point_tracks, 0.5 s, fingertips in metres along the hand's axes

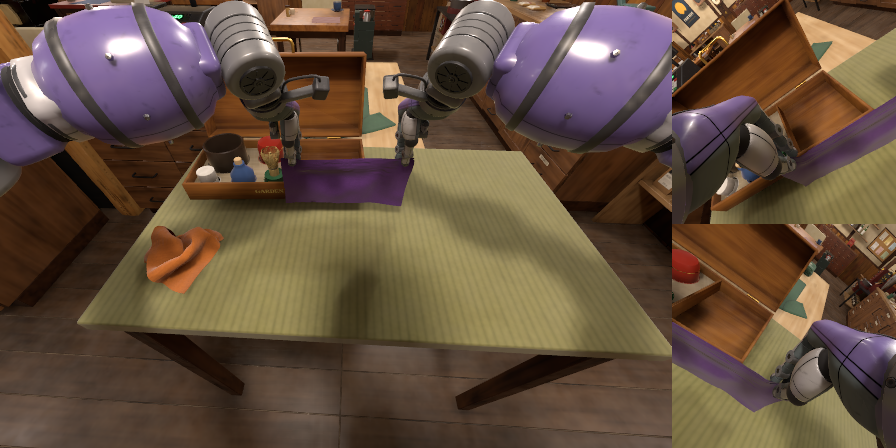R 130 -134 500, 0 68 74, -1 -74 68, 0, tips 13 33 125, 24 45 124, 5 48 126, -10 43 55. L -85 -133 499, 0 67 74, 1 74 -67, 0, tips 15 -36 125, 24 -48 125, 5 -49 125, -10 -43 56. Base. Head 3 48. Camera 437, 0 -67 -74
0: (417.1, 87.7, 0.411)
1: (403.4, 156.5, 0.493)
2: (401.5, 150.7, 0.507)
3 thumb: (0.013, 0.033, 0.125)
4 index: (0.024, 0.045, 0.124)
5 middle: (0.005, 0.048, 0.126)
6 ring: (-0.010, 0.043, 0.055)
10: (281.6, 88.5, 0.410)
11: (290.6, 157.3, 0.492)
12: (291.7, 151.5, 0.505)
13 thumb: (0.015, -0.036, 0.125)
14 index: (0.024, -0.048, 0.125)
15 middle: (0.005, -0.049, 0.125)
16 ring: (-0.010, -0.043, 0.056)
base: (0.000, 0.000, 0.000)
head: (0.047, 0.837)

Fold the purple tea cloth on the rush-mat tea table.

0: (417.8, 77.7, 0.421)
1: (404.2, 146.4, 0.504)
2: (402.2, 141.0, 0.517)
3 thumb: (0.017, 0.052, 0.119)
4 index: (0.022, 0.041, 0.122)
5 middle: (0.006, 0.040, 0.121)
6 ring: (-0.010, 0.042, 0.056)
10: (284.2, 78.8, 0.418)
11: (292.7, 147.8, 0.501)
12: (293.7, 142.3, 0.514)
13 thumb: (0.016, -0.053, 0.119)
14 index: (0.021, -0.041, 0.122)
15 middle: (0.005, -0.043, 0.122)
